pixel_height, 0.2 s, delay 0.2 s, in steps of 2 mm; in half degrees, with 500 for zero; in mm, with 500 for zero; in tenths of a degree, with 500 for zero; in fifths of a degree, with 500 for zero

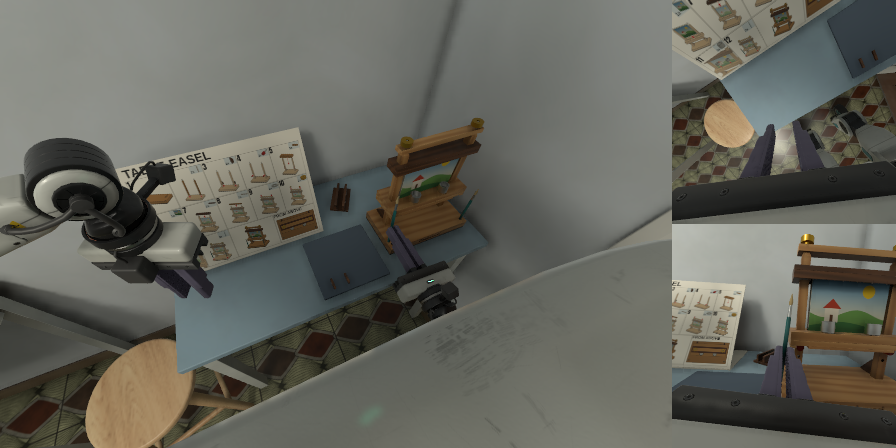R 148 534 380, -37 -8 93, 92 9 38, 7. L -248 425 180, 0 100 0, 100 0 1, 30. Base. Head -23 53. Camera 1352, 0 80 61, 100 0 0

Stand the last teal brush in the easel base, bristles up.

R397234405522519497493 L194288463 B500500500
